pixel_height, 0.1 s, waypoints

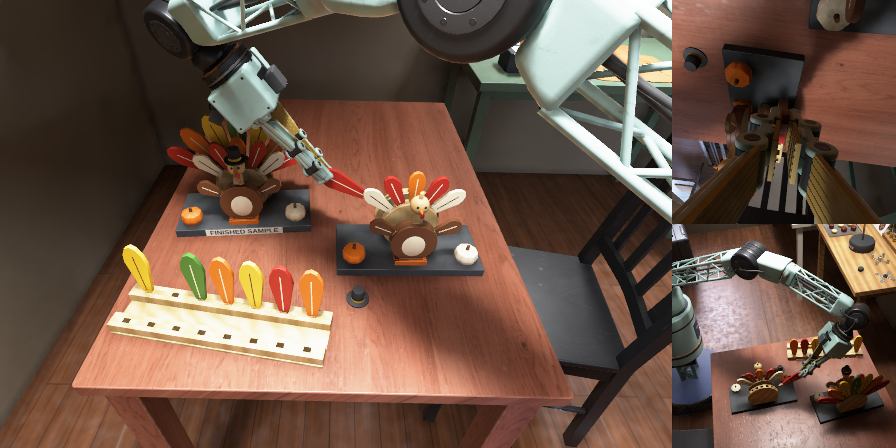R -23 436 665, 61 80 0, -1 0 100, 6. Base. Camera 616, 1 65 76, 100 -2 0

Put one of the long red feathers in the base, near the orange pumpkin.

R322171175500500499494 B500500500
